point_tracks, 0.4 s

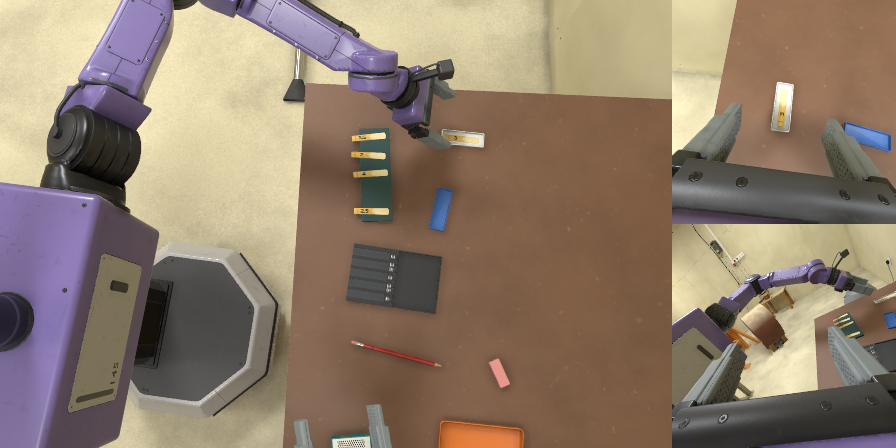R 5 259 719, -17 -95 26, 91 -5 40, 94. L 202 -196 1025, 69 24 69, -14 97 -20, 90. Camera 1051, 0 -20 -98
0: (355.2, 520.8, 0.687)
1: (297.7, 429.6, 0.696)
2: (377.1, 412.3, 0.741)
10: (404.6, 91.7, 0.942)
11: (440.1, 145.6, 1.014)
12: (446.0, 90.7, 1.036)

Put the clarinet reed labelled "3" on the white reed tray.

0: (355.1, 520.8, 0.687)
1: (297.6, 429.5, 0.696)
2: (377.1, 412.3, 0.741)
10: (388.7, 81.7, 0.912)
11: (426.4, 138.8, 0.983)
12: (432.7, 80.5, 1.006)
